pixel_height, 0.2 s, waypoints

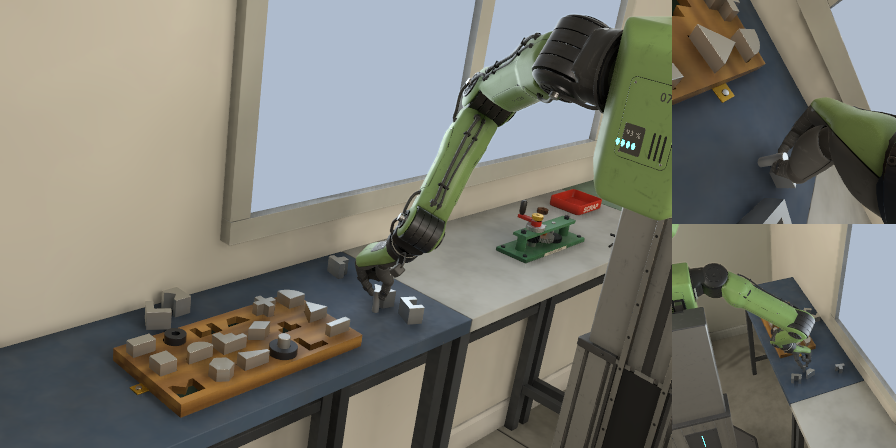R 169 741 1525, 22 93 30, -81 0 59, 1, tips 15 36 124, 16 60 125, 6 44 65, -10 42 57. Camera 786, 4 37 93, 99 -12 0

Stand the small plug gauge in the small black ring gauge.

R379278075500500500499t501511497i501489496m500501498r500500499
